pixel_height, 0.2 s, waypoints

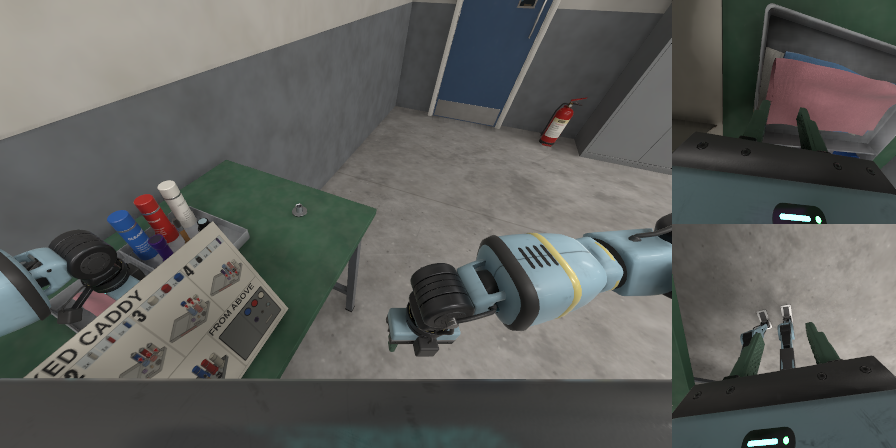R 149 540 182, -1 100 1, 100 1 1, 59. L -467 566 281, -9 100 3, -90 -9 43, 38. Base. Head 0 46. Camera 643, 0 72 70, 100 0 0

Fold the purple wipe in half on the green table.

R408344104 L129299099501500501506 B500500500 E499500
